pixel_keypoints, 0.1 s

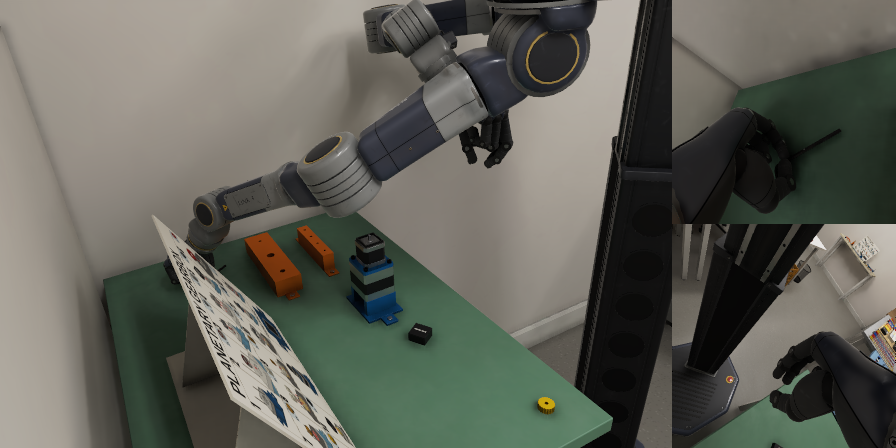R 242 -112 889, 9 88 47, 87 16 -46, 14, tips 15 32 124, 23 61 126, 6 61 125, -10 40 66, -22 39 60. L -280 129 1105, 9 88 47, 88 16 -45, 0, tips 17 -37 107, 20 -51 108, 7 -44 66, -10 -42 59, -22 -41 54. Base. Camera 607, -9 -88 -47

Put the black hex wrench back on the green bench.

R646291500632397501655400499t500500500m500500500r500500500l500500500 L353516501t500498499i500503498m500500500r500500500l501501501 B500500500
